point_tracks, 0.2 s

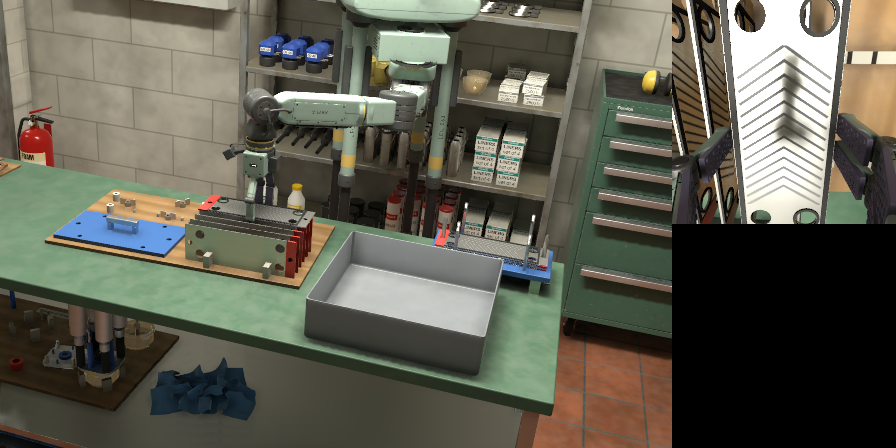R -185 -38 1873, -8 91 41, 23 -39 89, 89. Base. Camera 870, 7 -91 -42
0: (258.2, 158.6, 1.823)
1: (248.7, 215.5, 1.824)
2: (263.6, 198.4, 1.922)
base: (0.000, 0.000, 0.000)

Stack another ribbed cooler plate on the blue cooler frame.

0: (261.3, 154.3, 1.819)
1: (253.2, 210.7, 1.824)
2: (265.3, 194.9, 1.913)
